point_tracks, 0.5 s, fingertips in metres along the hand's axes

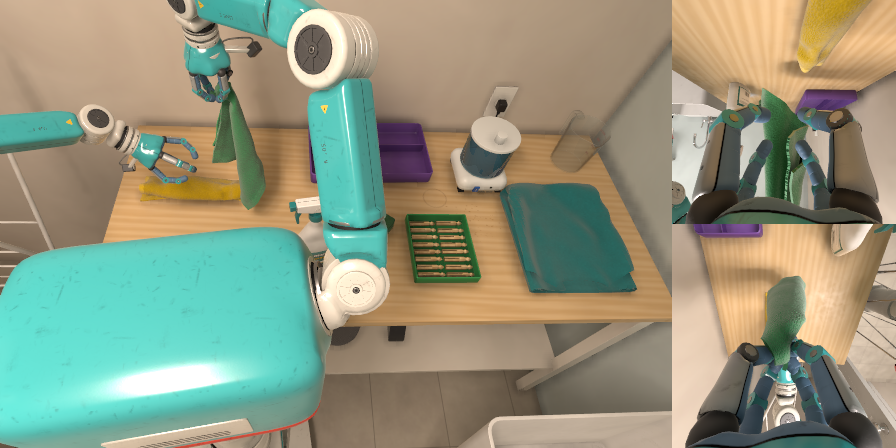R -242 -260 860, -7 51 86, -65 63 -42, 5, tips 0 -10 123, 9 0 124, 0 8 122, -8 0 123. L -356 -138 1034, 73 33 61, -55 -26 80, 44, tips 0 29 123, 28 0 123, 0 -28 123, -29 0 123. Base. Camera 992, 7 -56 -83
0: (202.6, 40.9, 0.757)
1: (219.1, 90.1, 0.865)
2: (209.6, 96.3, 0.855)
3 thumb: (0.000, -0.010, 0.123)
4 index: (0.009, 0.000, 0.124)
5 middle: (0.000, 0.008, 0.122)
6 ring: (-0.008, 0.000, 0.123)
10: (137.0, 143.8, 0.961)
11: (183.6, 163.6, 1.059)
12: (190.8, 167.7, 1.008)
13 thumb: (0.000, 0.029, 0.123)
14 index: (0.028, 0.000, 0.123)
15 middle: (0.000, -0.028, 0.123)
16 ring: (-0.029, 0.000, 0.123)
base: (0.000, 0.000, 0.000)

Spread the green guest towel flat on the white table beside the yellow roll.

0: (202.7, 40.9, 0.757)
1: (218.3, 90.7, 0.864)
2: (210.6, 95.7, 0.856)
3 thumb: (0.000, 0.016, 0.103)
4 index: (-0.028, 0.000, 0.090)
5 middle: (0.000, -0.024, 0.092)
6 ring: (0.028, 0.000, 0.090)
10: (164.7, 139.4, 0.957)
11: (209.0, 157.6, 1.056)
12: (218.6, 160.6, 1.006)
13 thumb: (0.000, 0.029, 0.124)
15 middle: (0.000, -0.029, 0.123)
